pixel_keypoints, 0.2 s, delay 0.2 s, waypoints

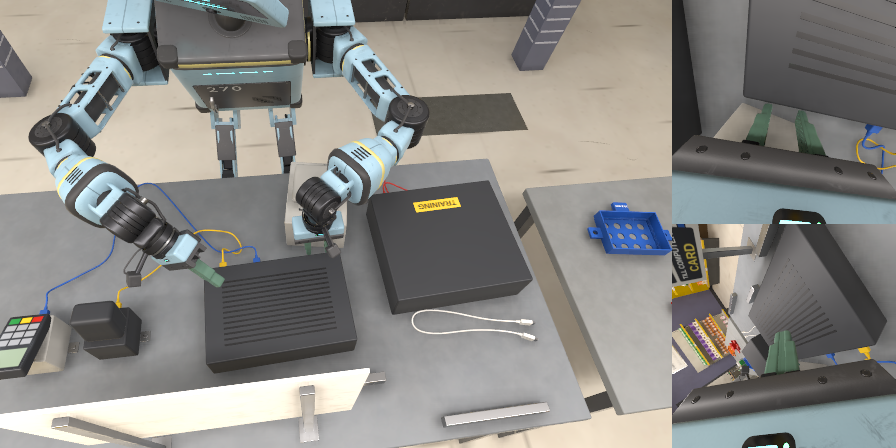R -244 114 890, 63 60 49, -68 12 72, 0. L -45 58 1063, -5 52 85, -98 13 -13, 34. Base. Camera 1012, 5 -52 -85

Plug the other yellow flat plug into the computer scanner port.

R333531499383582500378582500 L481498497 B500500500
